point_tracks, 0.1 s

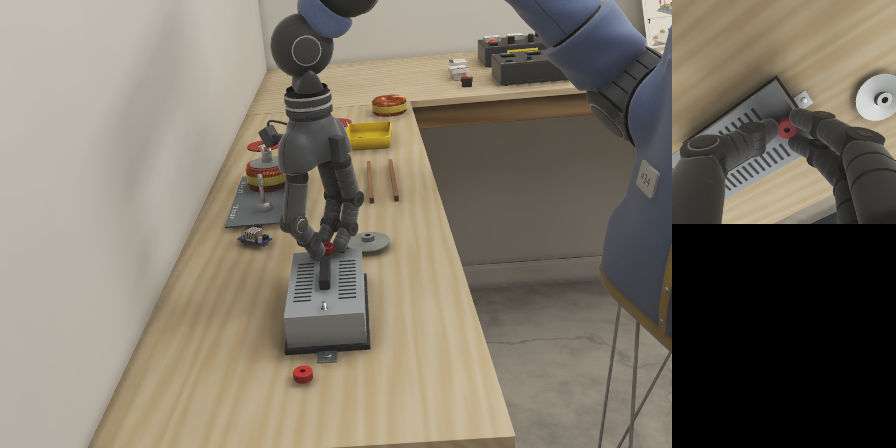R -17 22 1000, 9 91 40, 62 -37 69, 9, tips 0 -17 176, 15 15 178, -15 16 178. Camera 494, -9 -91 -40
0: (313.5, 156.0, 0.952)
1: (315.9, 243.2, 0.990)
2: (329.5, 235.0, 1.010)
3: (0.000, -0.017, 0.176)
4: (0.015, 0.015, 0.178)
5: (-0.015, 0.016, 0.178)

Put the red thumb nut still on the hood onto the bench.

0: (314.5, 155.5, 0.951)
1: (321.9, 241.9, 0.991)
2: (325.3, 235.5, 1.008)
3: (0.000, -0.009, 0.173)
4: (0.015, 0.008, 0.176)
5: (-0.015, 0.009, 0.176)
